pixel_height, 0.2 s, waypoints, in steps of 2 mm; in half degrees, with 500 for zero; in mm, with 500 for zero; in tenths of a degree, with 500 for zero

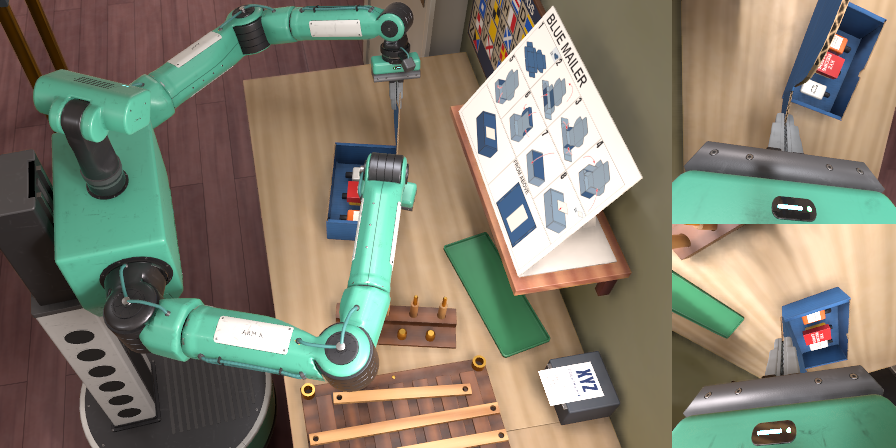R 103 1307 944, 9 96 28, -97 2 26, 1. L 133 1315 1265, 5 95 -30, -99 2 -11, 1. Base. Camera 2373, -1 82 57, 100 1 0

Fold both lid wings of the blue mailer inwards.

R388205533500529509499 L395104529502471509499 B500500500
